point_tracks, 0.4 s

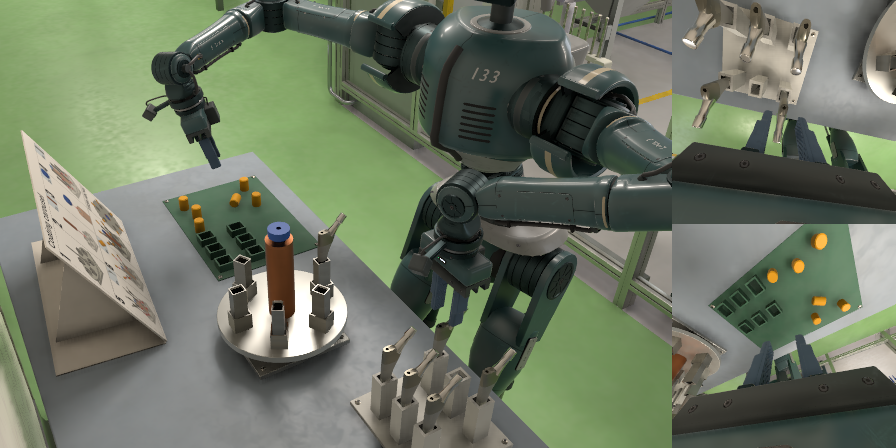R -254 -139 1438, 28 76 59, -18 -56 81, 32. L 172 132 1070, -2 82 57, -52 -50 69, 34. Base. Camera 895, 1 -82 -57
0: (190.0, 107.1, 1.368)
1: (213.7, 162.6, 1.417)
2: (212.8, 150.5, 1.460)
10: (455.3, 246.3, 1.001)
11: (435.2, 298.4, 1.088)
12: (457.0, 318.6, 1.051)
base: (0.000, 0.000, 0.000)

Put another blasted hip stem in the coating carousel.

0: (189.8, 107.2, 1.368)
1: (213.5, 162.8, 1.417)
2: (212.6, 150.7, 1.460)
10: (456.6, 250.3, 1.003)
11: (436.9, 302.2, 1.090)
12: (458.7, 322.4, 1.053)
